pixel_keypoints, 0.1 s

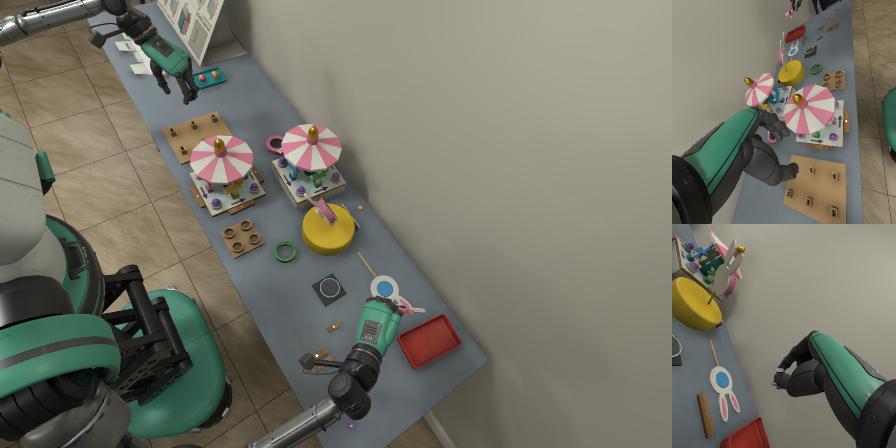R 105 185 798, 42 -1 91, 14 -99 -8, 0, tips 16 39 124, 16 55 125, 6 45 62, -10 42 56, -22 42 51. L -407 -333 936, -14 48 86, -92 -38 6, 44, tips 15 -17 124, 23 -76 125, 7 -77 125, -10 -40 66, -22 -39 59. Base. Camera 950, 13 -49 -86

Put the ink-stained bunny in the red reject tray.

R527645498545630498547617498t501511496i501490496r500500500l500500500 L328242501329297501353312500t500500500m500500500r500500500l500500500 B511481500
